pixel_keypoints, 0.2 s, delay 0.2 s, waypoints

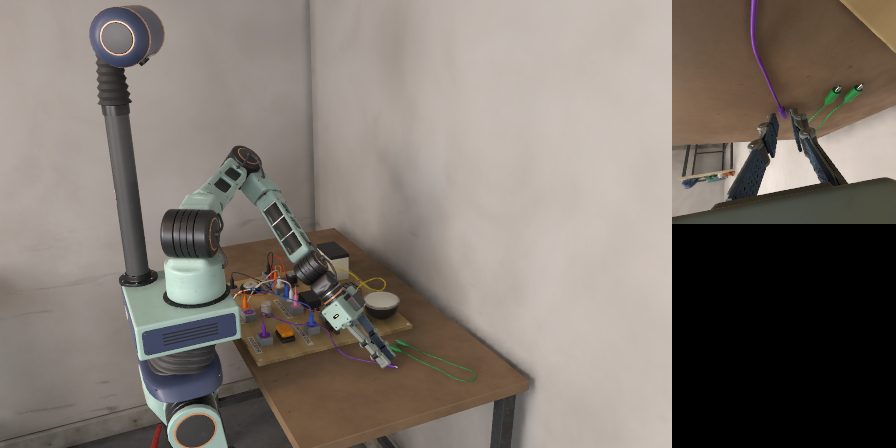R 118 323 1550, 64 76 -3, 42 -32 85, 22. Base. Camera 873, -1 -94 -35

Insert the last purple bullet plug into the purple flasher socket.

R516641501544705502550692502 B500500500
